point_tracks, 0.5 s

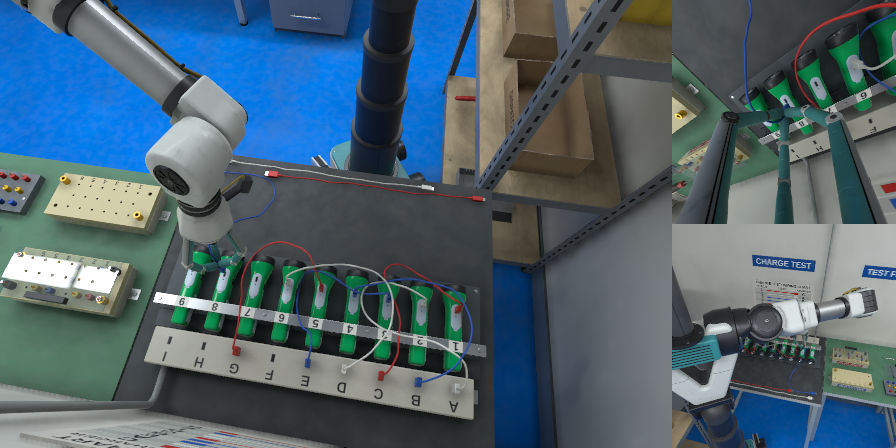R -222 71 718, -14 51 85, 32 83 -45, 1, tips 0 -6 199, 6 3 199, -6 4 200. Base. Camera 1594, 0 -42 -91
0: (207.5, 228.9, 0.617)
1: (215.5, 255.9, 0.723)
2: (217.5, 265.8, 0.714)
3: (0.000, -0.006, 0.199)
4: (0.006, 0.003, 0.199)
5: (-0.006, 0.004, 0.200)
base: (0.000, 0.000, 0.000)

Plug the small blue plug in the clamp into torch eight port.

0: (212.2, 244.2, 0.617)
1: (215.0, 261.8, 0.727)
2: (217.8, 271.5, 0.721)
3: (0.000, 0.001, 0.197)
4: (-0.003, -0.001, 0.196)
5: (0.004, -0.003, 0.196)
base: (0.000, 0.000, -0.001)
